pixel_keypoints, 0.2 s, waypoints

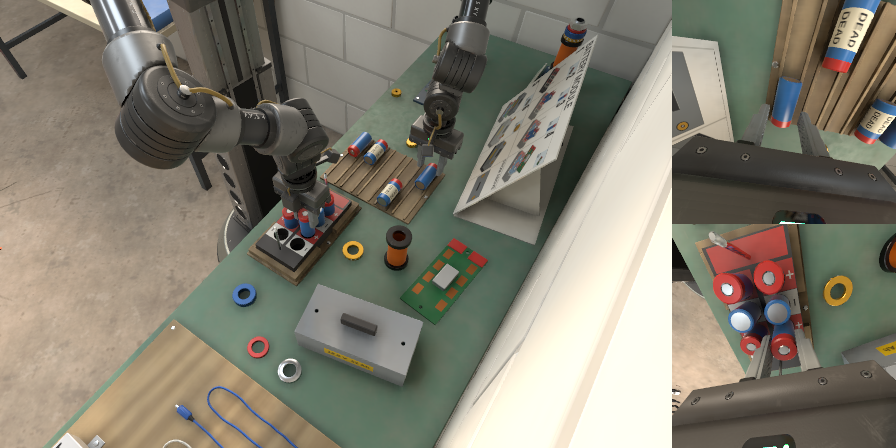R -65 -14 1013, 4 57 82, 82 45 -36, 31. L 229 -141 1133, 4 57 82, -81 -46 36, 41. Base. Camera 1708, -4 -57 -82

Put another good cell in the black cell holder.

R465448522467496514474502525 L598369520581414518602430518 B500500500
